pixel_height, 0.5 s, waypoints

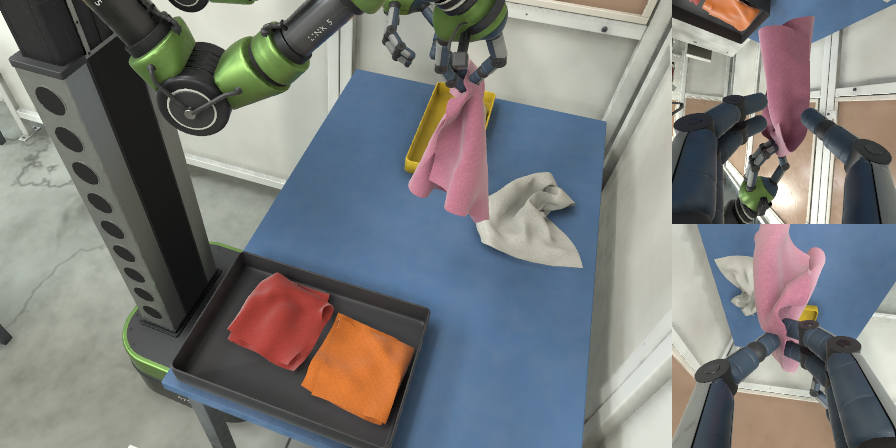R 187 444 667, 18 95 26, -97 13 20, 0, tips 0 -11 146, 12 4 148, -12 4 147. L 149 518 849, 21 50 -84, 97 0 24, 30, tips 0 24 146, 12 -23 146, -12 -23 147. Base. Camera 892, 0 75 66, 100 0 0

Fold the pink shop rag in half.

R466075448500500500501t500525486i500480489m500482490 L420052374500500500501t500500500i500500500m500500500 B500500500
